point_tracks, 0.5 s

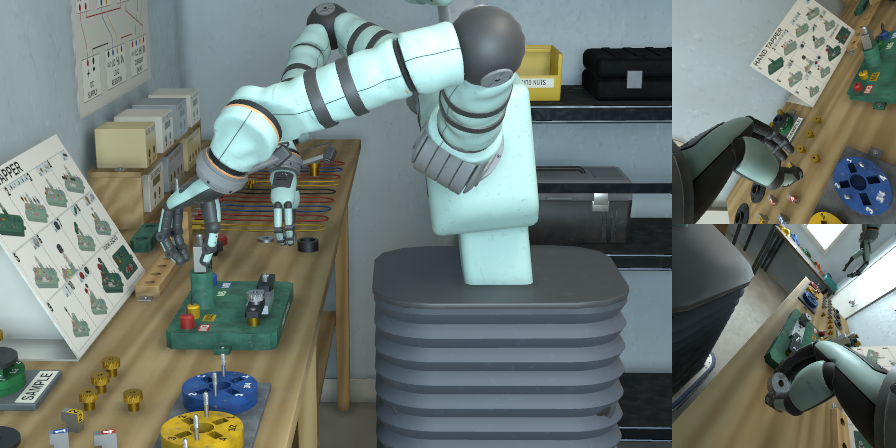R -84 21 1991, 5 95 31, -19 31 -93, 22, tips 12 22 104, 20 57 105, 5 57 105. L -181 40 1420, 1 97 26, 92 9 -38, 19, tips 13 -23 105, 20 -55 105, 5 -55 105. Base. Camera 617, -1 -97 -26
0: (283.2, 169.9, 1.954)
1: (290.2, 231.2, 2.011)
2: (284.9, 238.8, 1.972)
3: (0.012, 0.022, 0.104)
4: (0.020, 0.057, 0.105)
5: (0.005, 0.057, 0.105)
10: (187.9, 162.0, 1.389)
11: (205.7, 256.4, 1.412)
12: (178.7, 253.3, 1.427)
13: (0.013, -0.023, 0.105)
14: (0.020, -0.055, 0.105)
15: (0.005, -0.055, 0.105)
base: (0.000, 0.000, 0.000)

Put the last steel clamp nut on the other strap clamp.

0: (259.6, 179.0, 1.834)
1: (271.6, 243.7, 1.888)
2: (263.2, 249.6, 1.866)
3: (0.014, 0.031, 0.102)
4: (0.019, 0.053, 0.105)
5: (0.005, 0.053, 0.104)
10: (188.0, 162.3, 1.388)
11: (205.9, 256.7, 1.411)
12: (178.8, 253.6, 1.426)
15: (0.005, -0.056, 0.105)
